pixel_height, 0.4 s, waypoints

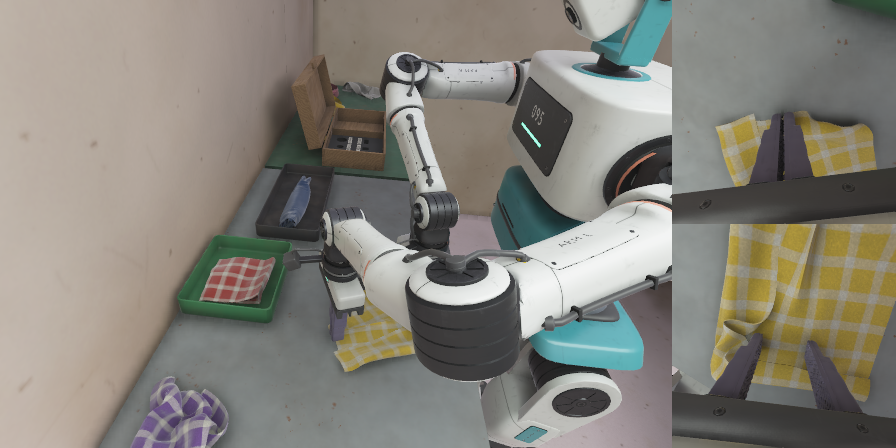R 184 608 532, 0 100 0, -40 0 92, 53. L 27 610 482, 0 100 0, -27 0 96, 3. Base. Camera 624, 2 58 81, 100 -4 0

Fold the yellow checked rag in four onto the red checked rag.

R410313015 L331331018500500500497 B500500500
